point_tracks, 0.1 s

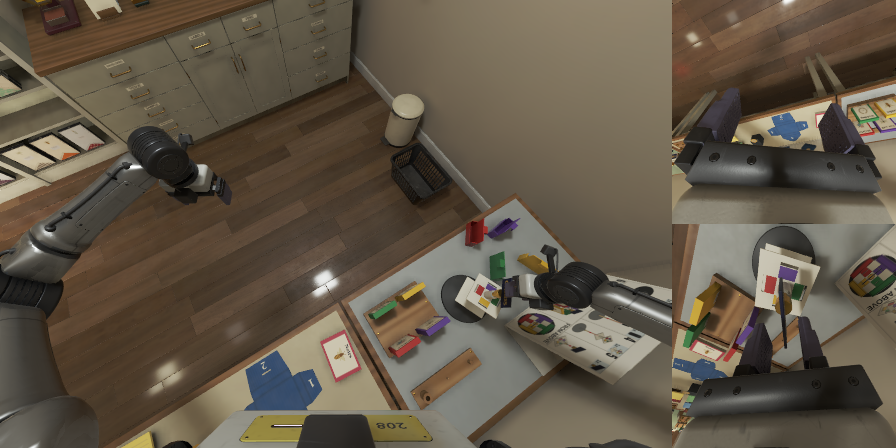R 502 186 663, 0 35 94, 98 18 -7, 34. L -326 -69 605, 0 35 94, 100 0 0, 94. Base. Camera 985, 0 -35 -94
0: (554.0, 286.2, 0.550)
1: (506.8, 288.6, 0.665)
2: (527.1, 292.5, 0.661)
10: (176.2, 168.6, 0.493)
11: (228.3, 195.4, 0.605)
12: (183.1, 195.5, 0.605)
base: (0.000, 0.000, 0.000)

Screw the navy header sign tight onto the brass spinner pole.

0: (549.4, 286.7, 0.562)
1: (503.8, 288.4, 0.677)
2: (523.7, 293.5, 0.672)
